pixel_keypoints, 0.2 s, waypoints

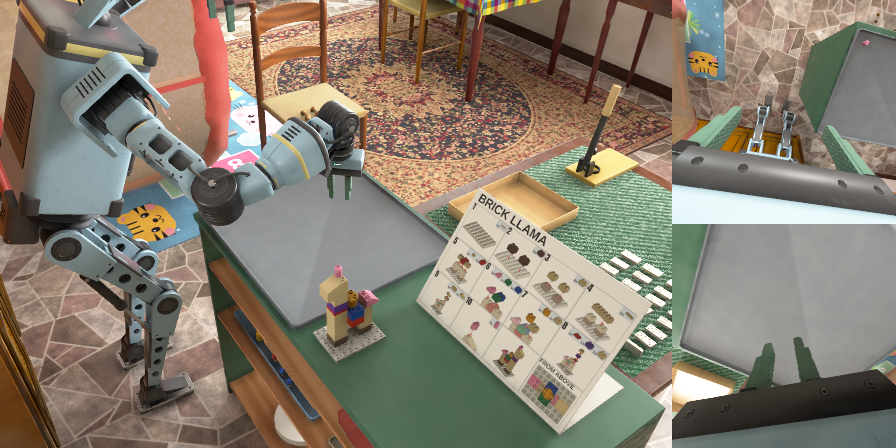R 9 -74 1498, 2 73 69, -98 -11 14, 27. L -314 -560 1709, 0 78 62, 54 52 -66, 110. Base. Camera 1036, 0 -78 -62

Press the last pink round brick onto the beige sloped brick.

R503384532512442533493441530 L380135500 B500500500
